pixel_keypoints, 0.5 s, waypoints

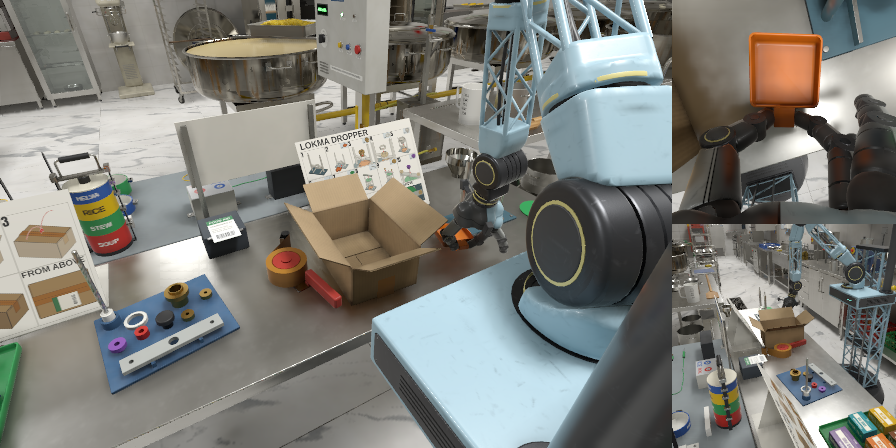R 346 52 1004, -1 63 78, 99 -9 9, 22, tips 0 -23 175, 30 100 175, 0 21 177, -30 103 172. Camera 1470, -3 -83 -56

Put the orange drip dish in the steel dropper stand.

R674476516650520512659516516t500520492i500500500m500470487r500495503
